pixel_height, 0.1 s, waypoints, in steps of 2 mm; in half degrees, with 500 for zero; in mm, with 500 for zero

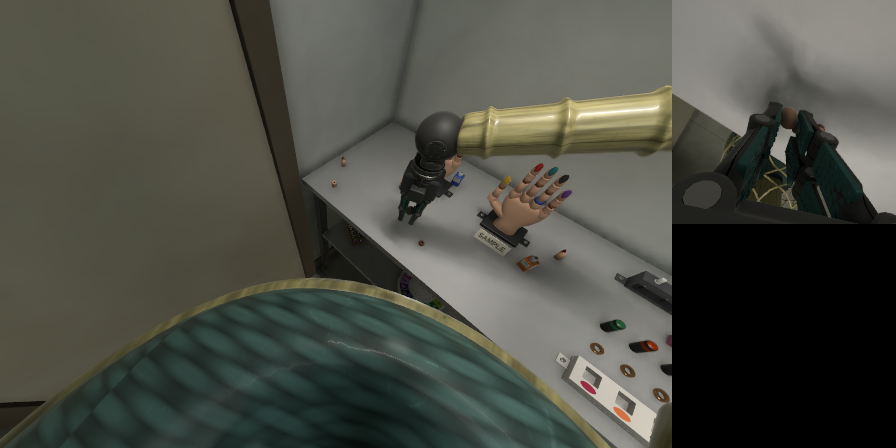R 193 513 385, 1 100 0, 89 -1 -45, 17. Camera 1367, 0 83 56, 100 0 0

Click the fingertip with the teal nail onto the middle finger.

R415194442501535499484
